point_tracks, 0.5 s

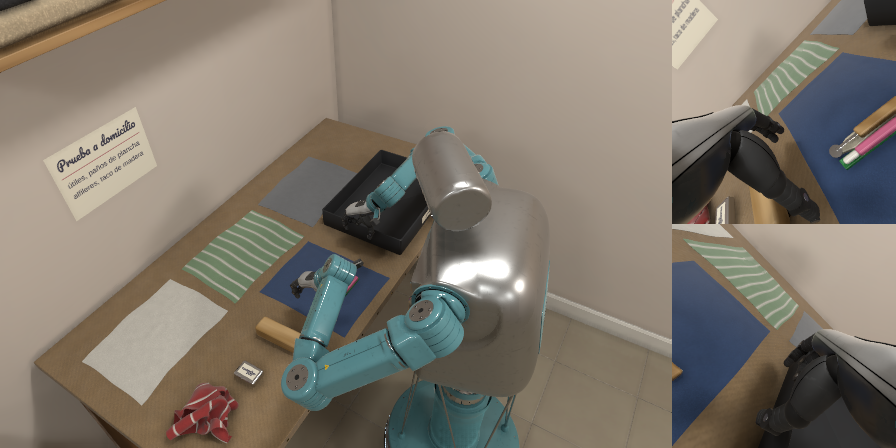R 71 24 1613, 6 73 68, -83 -34 44, 48, tips 15 4 123, 15 90 124, 6 44 74. L -60 214 1418, 6 73 68, 83 35 -44, 96, tips 15 12 123, 21 -106 124, 4 -100 126. Base. Camera 2006, -6 -73 -68
0: (355.8, 202.0, 1.532)
1: (366.0, 234.2, 1.598)
2: (348.1, 226.8, 1.628)
3: (0.015, 0.004, 0.123)
4: (0.015, 0.090, 0.124)
5: (0.006, 0.044, 0.074)
10: (310.0, 270.3, 1.337)
11: (330.8, 307.4, 1.392)
12: (297.6, 290.5, 1.444)
13: (0.015, 0.012, 0.123)
14: (0.021, -0.106, 0.124)
15: (0.004, -0.100, 0.126)
base: (0.000, 0.000, 0.000)

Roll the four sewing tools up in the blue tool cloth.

0: (355.8, 202.0, 1.532)
1: (367.7, 234.8, 1.595)
2: (346.5, 226.1, 1.631)
3: (0.015, -0.005, 0.124)
4: (0.018, 0.097, 0.126)
5: (0.004, 0.053, 0.104)
10: (310.1, 270.3, 1.337)
11: (330.8, 307.4, 1.392)
12: (297.6, 290.5, 1.444)
14: (0.021, -0.106, 0.125)
15: (0.004, -0.106, 0.125)
